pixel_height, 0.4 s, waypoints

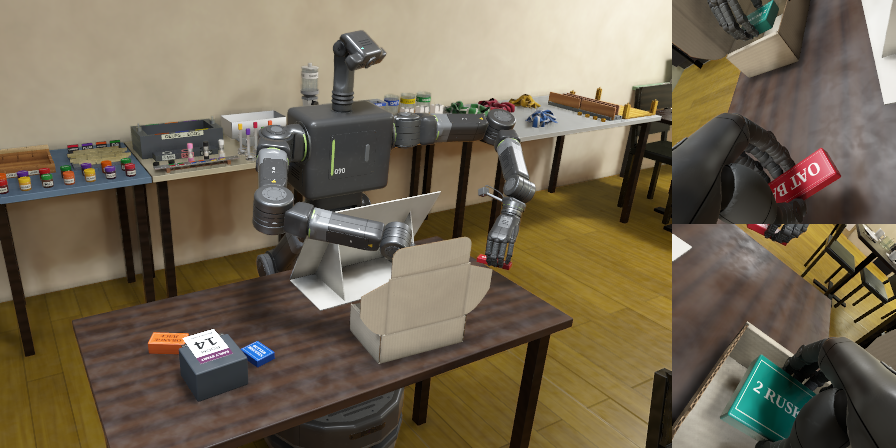R 244 796 1343, 0 100 0, 92 0 40, 64, tips 15 7 124, 21 85 125, 4 86 125, -13 85 122, -28 85 109. L 489 807 1616, 0 100 0, 53 0 85, 26, tips 15 -23 125, 21 -64 126, 4 -65 125, -13 -64 122, -28 -60 109. Base. Camera 885, 1 40 92, 100 -3 0

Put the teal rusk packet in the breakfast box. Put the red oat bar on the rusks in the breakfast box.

R421321031500500500485t500508500i500497500m500499500r500499500l500500500 L493259077500500500485t499491498i500505498m500501500r500503499l500500500 B500500500
